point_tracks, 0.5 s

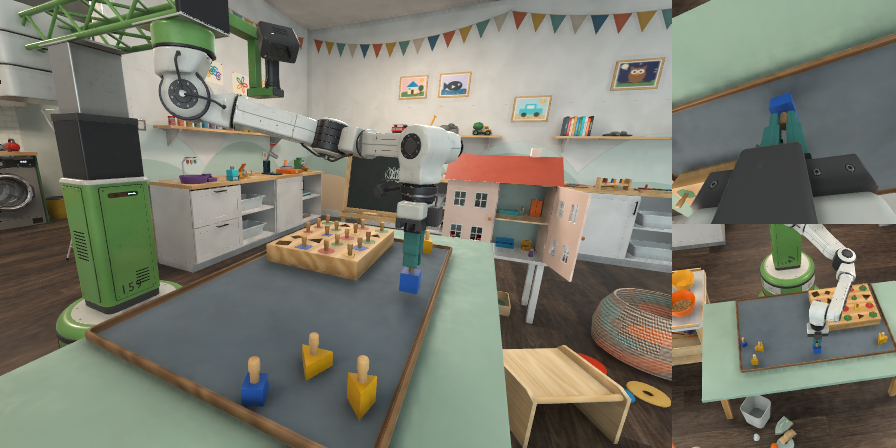R 155 73 614, -3 97 24, -54 19 -82, 12. Base. Camera 1050, 3 -97 -24
0: (416.6, 200.5, 0.585)
1: (413.6, 256.4, 0.627)
2: (408.4, 260.9, 0.601)
base: (0.000, 0.000, 0.000)

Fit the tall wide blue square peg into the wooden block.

0: (392.3, 162.0, 0.599)
1: (389.7, 219.6, 0.637)
2: (386.2, 221.5, 0.620)
